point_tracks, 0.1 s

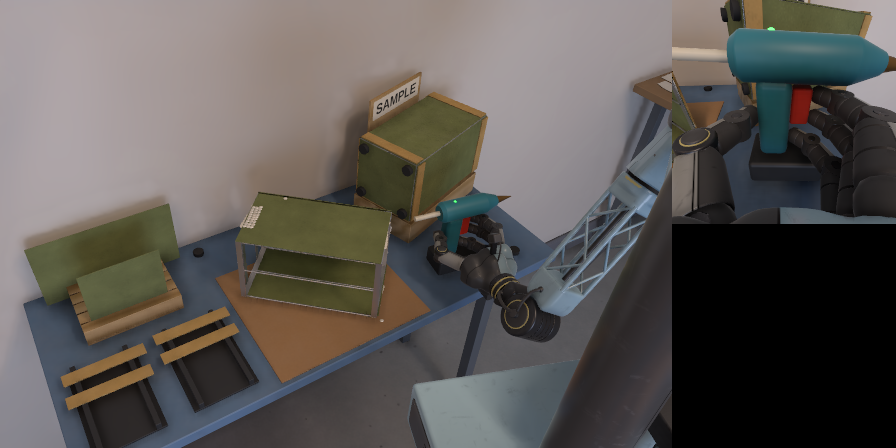R 269 23 1348, -34 -55 76, 94 -20 27, 56, tips 0 -41 176, 30 38 178, 0 38 178, -30 15 178. Base. Camera 986, 3 -76 -65
0: (485.0, 266.3, 1.257)
1: (441.1, 237.0, 1.338)
2: (471.5, 229.8, 1.359)
3: (0.000, -0.041, 0.176)
4: (0.030, 0.038, 0.178)
5: (0.000, 0.038, 0.178)
6: (-0.030, 0.015, 0.178)
base: (0.000, 0.000, 0.000)

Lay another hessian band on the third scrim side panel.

0: (485.7, 263.6, 1.252)
1: (444.7, 233.6, 1.335)
2: (469.1, 227.9, 1.352)
3: (0.000, -0.031, 0.174)
4: (0.030, 0.034, 0.177)
5: (0.000, 0.034, 0.177)
6: (-0.030, 0.009, 0.176)
